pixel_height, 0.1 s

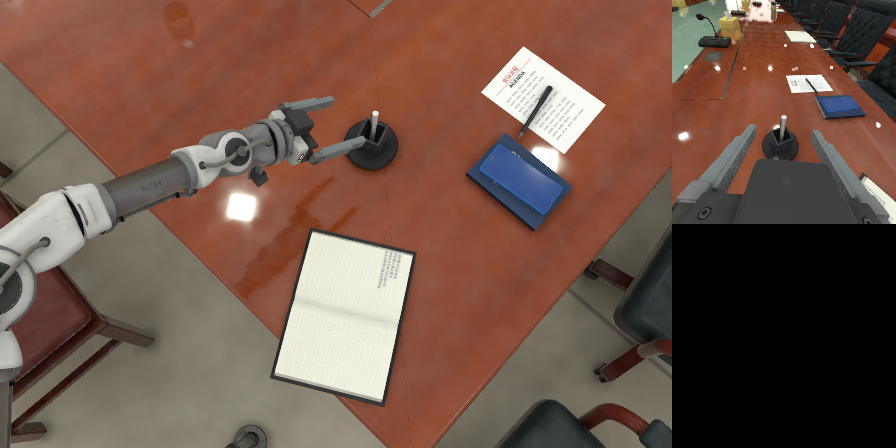R 8 883 450, 69 54 48, 57 0 -82, 80. Camera 1068, 0 96 29, 100 0 0

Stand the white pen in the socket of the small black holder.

done
